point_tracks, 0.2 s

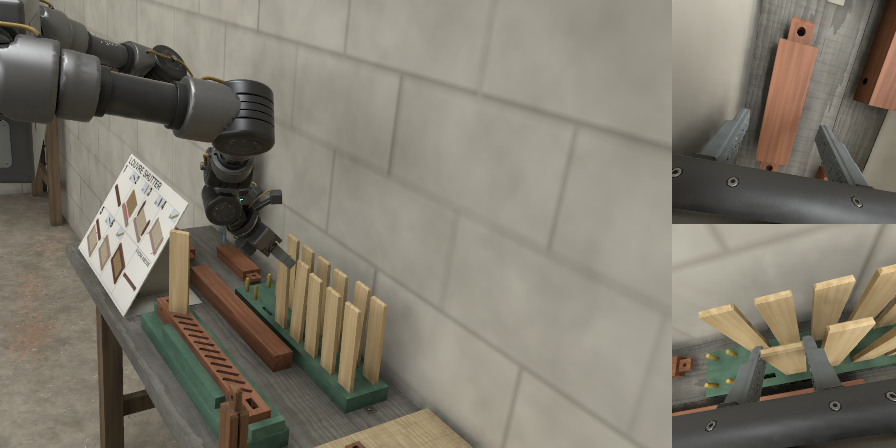R -114 73 1443, 54 56 63, 54 35 -77, 41. L -268 35 1815, -1 98 21, -84 11 -54, 72. Base. Camera 790, 10 -93 -35
0: (248.1, 225.7, 1.368)
1: (275.8, 251.3, 1.467)
2: (289.2, 262.1, 1.420)
10: (235.7, 192.5, 1.790)
11: (221.0, 238.1, 1.791)
12: (252.0, 234.0, 1.840)
base: (0.000, 0.000, 0.000)

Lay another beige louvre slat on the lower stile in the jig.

0: (248.4, 219.1, 1.361)
1: (277.1, 246.2, 1.457)
2: (288.3, 254.9, 1.419)
10: (235.7, 192.6, 1.790)
11: (221.1, 238.1, 1.791)
12: (252.0, 234.1, 1.840)
